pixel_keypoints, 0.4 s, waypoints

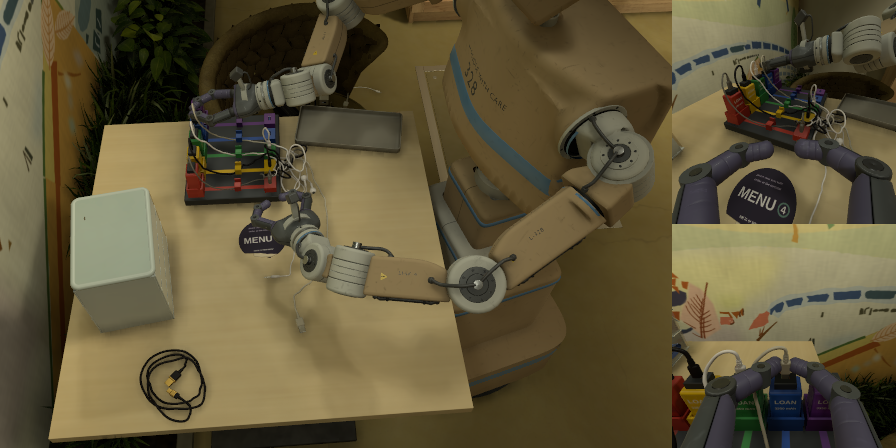R -310 -248 1389, -97 18 14, -6 -80 60, 4, tips 0 -9 145, 0 11 145. L -126 -51 1265, -46 -51 73, 88 -39 28, 18, tips 0 18 130, 0 -17 130. Base. Camera 1124, 1 -57 -82

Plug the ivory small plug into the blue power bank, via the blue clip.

R411313500359334501360326498t500536474i500451458 L461507500444456499429465501t500500500i500499500 B500500500
